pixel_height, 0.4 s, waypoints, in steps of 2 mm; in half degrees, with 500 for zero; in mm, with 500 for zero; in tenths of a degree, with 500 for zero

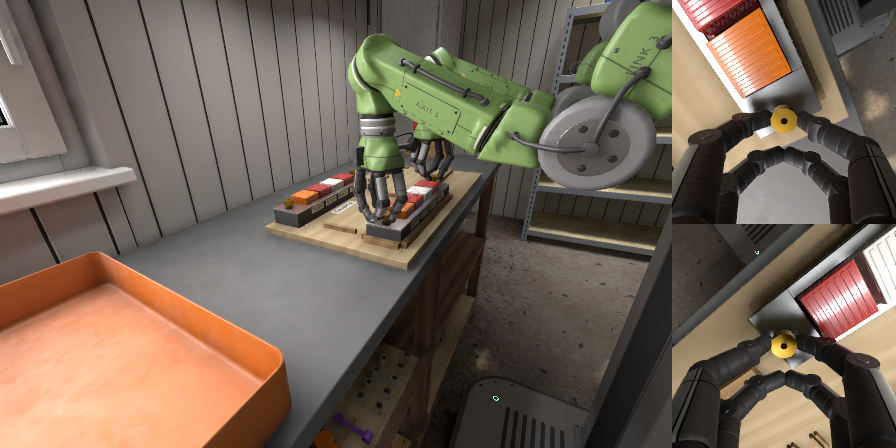R 242 224 808, 0 100 0, -94 0 -35, 18, tips 19 -17 146, 18 17 146, -18 6 142, -18 -5 142. L 69 225 543, 1 100 0, 45 -1 -89, 18, tips 18 17 146, 18 -17 146, -18 -5 142, -18 6 142. Base. Camera 1152, -2 40 92, 100 6 0

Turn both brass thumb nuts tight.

R435173464500607500485t499514494i500479492m500493497r500508498 L377211464501607500485t500485493i500523491m500509496r500492496 B500500500
